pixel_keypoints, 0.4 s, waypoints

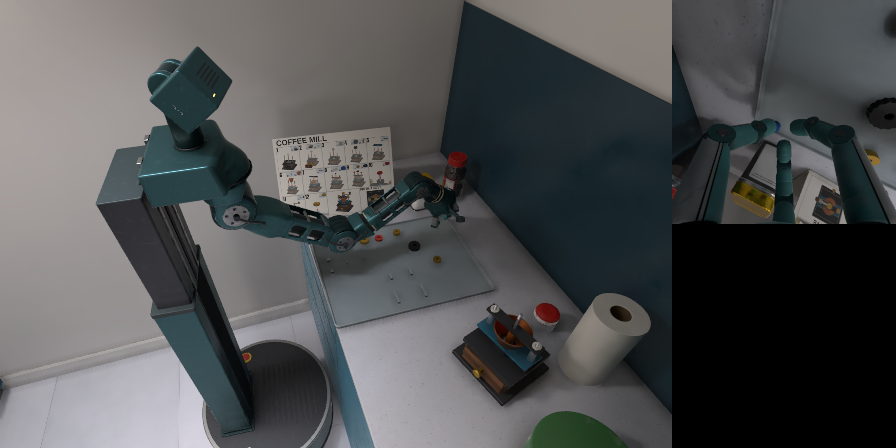R 348 -21 1351, 20 45 87, -98 17 14, 20, tips 0 -20 151, 15 9 150, -16 9 150. Base. Camera 991, -4 -73 -68

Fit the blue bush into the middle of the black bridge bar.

R598456537607472537592477540t500497501i505503502m496503502 B500500500
